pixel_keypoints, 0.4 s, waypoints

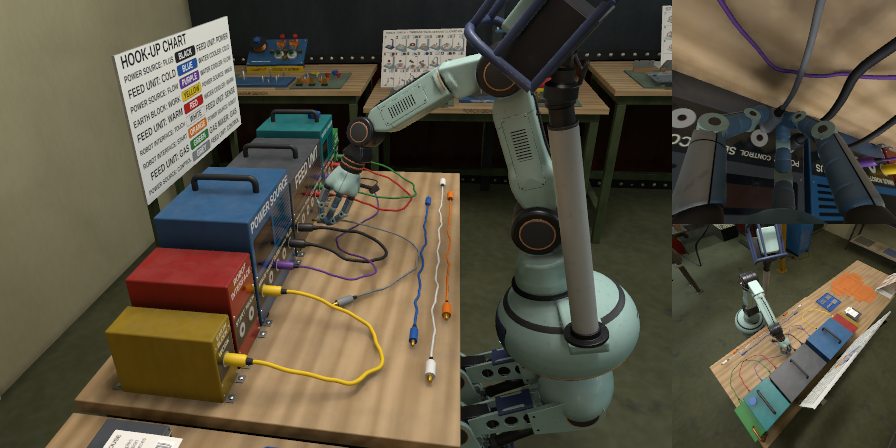R -22 -13 1439, -38 84 38, -19 33 -92, 9, tips 0 -27 145, 5 2 147, -5 1 147. Base. Camera 719, -5 -89 -46

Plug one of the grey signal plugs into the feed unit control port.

R505431500490487504487494495t500519492i474486478m527486478 B500500500
